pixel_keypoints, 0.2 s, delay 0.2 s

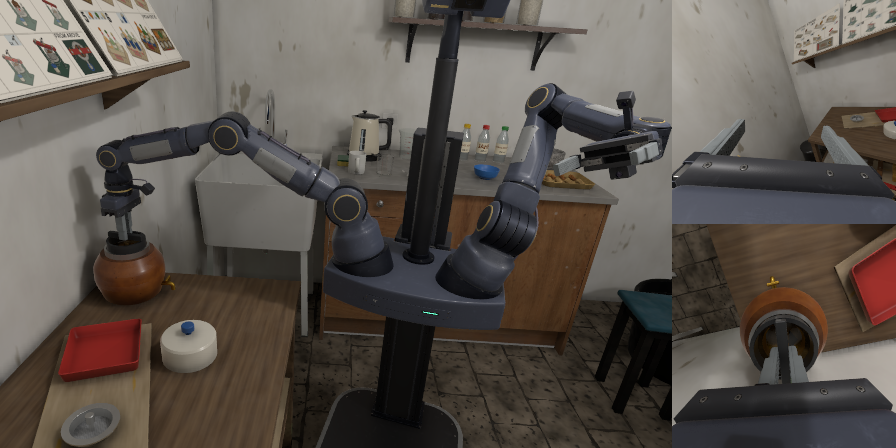R -581 27 1262, -6 91 40, -16 39 -91, 13. L 429 -100 755, -77 28 -58, -59 6 81, 110. Base. Camera 756, 6 -91 -41

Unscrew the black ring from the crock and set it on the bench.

R285450499289510492292514506 L786388500718417500801398500
